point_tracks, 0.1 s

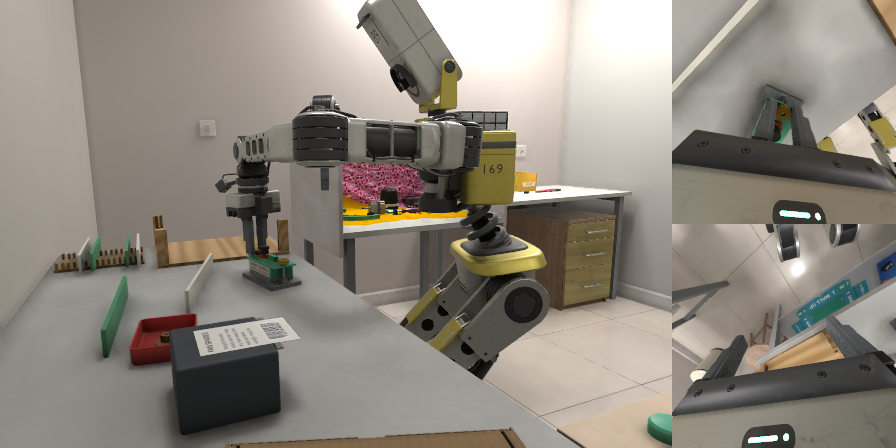R -30 -111 1295, 2 99 17, 0 17 -99, 110. L -174 51 1016, 3 99 17, 67 -14 73, 21. Base. Camera 1022, -2 -99 -17
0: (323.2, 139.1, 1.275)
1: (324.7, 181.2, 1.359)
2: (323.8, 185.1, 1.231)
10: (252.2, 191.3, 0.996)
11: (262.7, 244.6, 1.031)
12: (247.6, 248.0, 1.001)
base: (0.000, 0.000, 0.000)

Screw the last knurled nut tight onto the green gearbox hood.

0: (323.2, 139.0, 1.275)
1: (324.6, 181.1, 1.359)
2: (323.8, 185.0, 1.231)
10: (253.1, 191.3, 0.997)
11: (260.5, 245.6, 1.022)
12: (251.7, 246.7, 1.012)
